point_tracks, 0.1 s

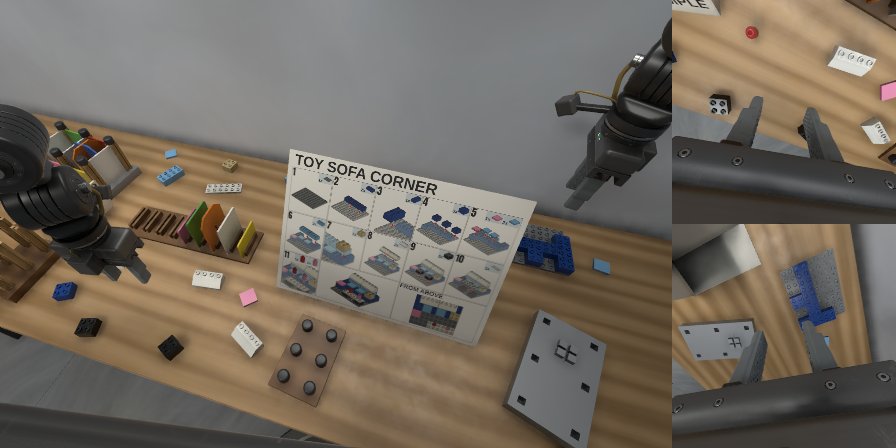R 409 -54 554, 0 62 79, 45 -70 55, 42. L -381 93 595, 0 62 79, 100 7 -6, 48. Base. Head 6 52. Camera 644, 0 -62 -79
0: (623.5, 132.8, 0.459)
1: (573.3, 203.5, 0.537)
2: (574.9, 180.3, 0.571)
10: (88.7, 235.3, 0.501)
11: (145.5, 275.2, 0.593)
12: (110.3, 272.2, 0.597)
base: (0.000, 0.000, 0.000)
head: (0.104, 0.907)

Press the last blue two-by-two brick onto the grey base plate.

0: (623.2, 132.9, 0.460)
1: (573.1, 203.5, 0.537)
2: (574.7, 180.3, 0.571)
10: (56.0, 237.1, 0.517)
11: (117.0, 274.1, 0.612)
12: (81.3, 274.2, 0.612)
